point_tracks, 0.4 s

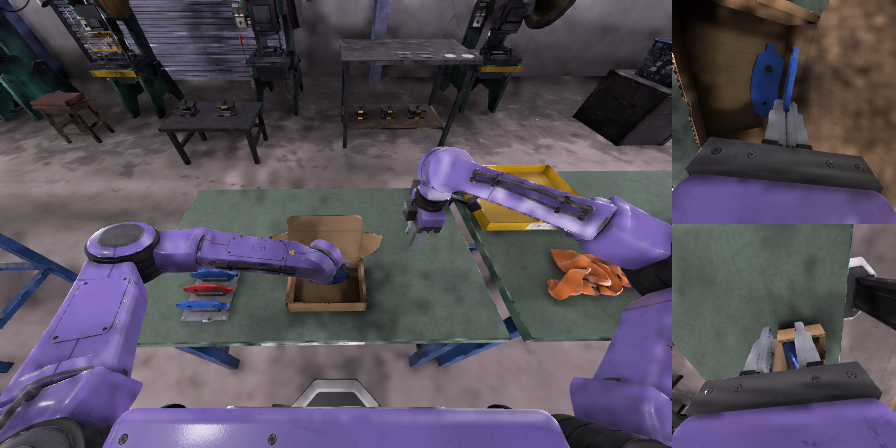R 202 32 578, 0 64 77, 2 77 -64, 31. L -34 122 675, -1 20 98, -1 -98 20, 6. Base. Head 0 50. Camera 705, 0 -64 -77
0: (427.9, 202.1, 0.486)
1: (410.8, 227.5, 0.595)
2: (415.5, 243.3, 0.562)
10: (321.6, 262.3, 0.558)
11: (323.6, 259.3, 0.678)
12: (323.6, 267.9, 0.673)
base: (0.000, 0.000, 0.000)
head: (0.002, 0.873)

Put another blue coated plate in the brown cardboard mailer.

0: (427.9, 202.2, 0.486)
1: (410.8, 227.7, 0.595)
2: (415.5, 243.4, 0.562)
10: (324.6, 266.9, 0.604)
11: (326.1, 264.1, 0.723)
12: (326.1, 270.5, 0.719)
head: (0.004, 0.873)
